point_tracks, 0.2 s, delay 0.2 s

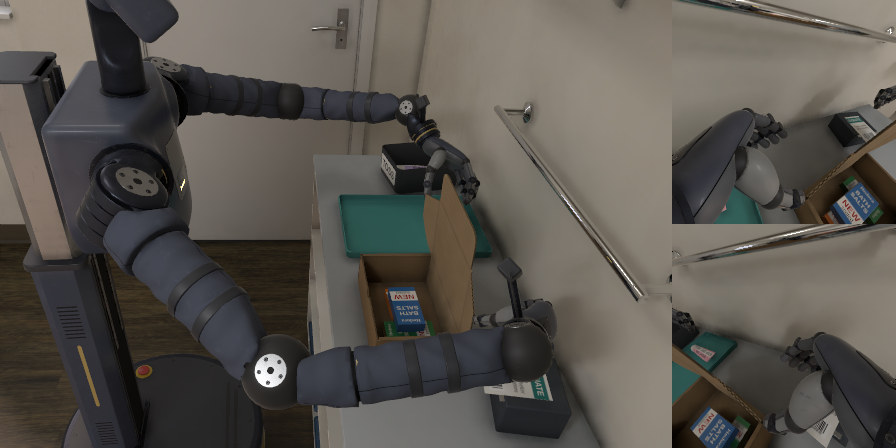R 276 147 896, -28 8 96, 95 -13 29, 71, tips 11 2 124, 21 88 125, 4 88 125, -12 89 122, -27 91 109. L 246 -64 1182, -14 96 -24, -99 -13 7, 71, tips 12 -2 124, 21 -88 126, 4 -88 126, -12 -89 122, -27 -88 109. Base. Camera 1611, 6 -80 -59
0: (549.7, 318.3, 0.782)
1: (478.0, 316.9, 0.883)
2: (525.6, 307.1, 0.909)
3: (0.011, 0.002, 0.124)
4: (0.021, 0.088, 0.125)
5: (0.004, 0.088, 0.125)
6: (-0.012, 0.089, 0.122)
7: (-0.027, 0.091, 0.109)
10: (453.0, 142.5, 1.210)
11: (427.0, 190.9, 1.185)
12: (468.8, 196.2, 1.179)
13: (0.012, -0.002, 0.124)
14: (0.021, -0.088, 0.126)
15: (0.004, -0.088, 0.126)
16: (-0.012, -0.089, 0.122)
17: (-0.027, -0.088, 0.109)
base: (0.000, 0.000, 0.000)

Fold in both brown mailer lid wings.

0: (524.3, 313.5, 0.793)
1: (457.0, 312.5, 0.894)
2: (500.6, 302.5, 0.920)
3: (0.019, 0.009, 0.125)
5: (0.004, 0.089, 0.125)
10: (440.2, 147.0, 1.198)
11: (413.8, 195.6, 1.173)
12: (453.1, 201.4, 1.165)
13: (0.020, -0.009, 0.124)
